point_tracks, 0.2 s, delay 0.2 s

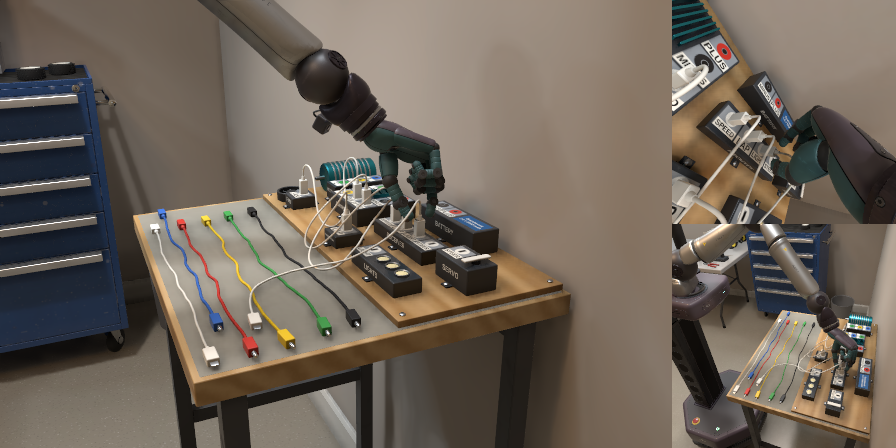R 121 -21 922, 20 97 -10, 92 -15 36, 10, tips 15 29 125, 15 65 126, 7 43 74, -10 40 66, -22 39 59. Base. Camera 1190, -2 -94 -34
0: (400.5, 130.3, 0.934)
1: (408.7, 210.4, 0.916)
2: (426.7, 207.5, 0.927)
3: (0.015, 0.029, 0.125)
4: (0.015, 0.065, 0.126)
5: (0.007, 0.043, 0.074)
6: (-0.010, 0.040, 0.066)
7: (-0.022, 0.039, 0.059)
base: (0.000, 0.000, 0.000)

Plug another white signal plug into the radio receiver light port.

0: (400.4, 130.4, 0.935)
1: (411.7, 210.1, 0.918)
2: (423.6, 208.1, 0.926)
3: (0.014, 0.036, 0.125)
4: (0.016, 0.057, 0.126)
5: (0.006, 0.044, 0.074)
7: (-0.021, 0.039, 0.059)
